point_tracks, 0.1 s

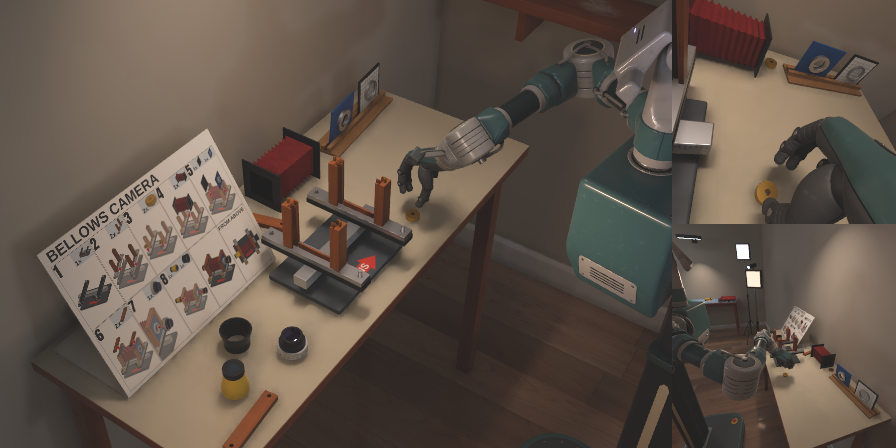R 160 -61 1888, -15 78 61, -46 -60 66, 37, tips 16 22 124, 23 73 125, 6 76 125, -10 40 65, -21 39 59. Base. Camera 1293, 0 -74 -67
0: (424.6, 145.1, 1.815)
1: (419.8, 201.7, 1.869)
2: (405.5, 185.6, 1.907)
3: (0.016, 0.022, 0.124)
4: (0.023, 0.073, 0.125)
5: (0.006, 0.076, 0.125)
6: (-0.010, 0.040, 0.065)
7: (-0.021, 0.039, 0.059)
base: (0.000, 0.000, 0.000)

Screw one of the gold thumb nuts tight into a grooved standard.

0: (429.1, 151.8, 1.836)
1: (424.2, 208.7, 1.887)
2: (409.0, 190.5, 1.930)
3: (0.015, 0.017, 0.124)
4: (0.023, 0.075, 0.125)
6: (-0.010, 0.040, 0.066)
7: (-0.021, 0.039, 0.060)
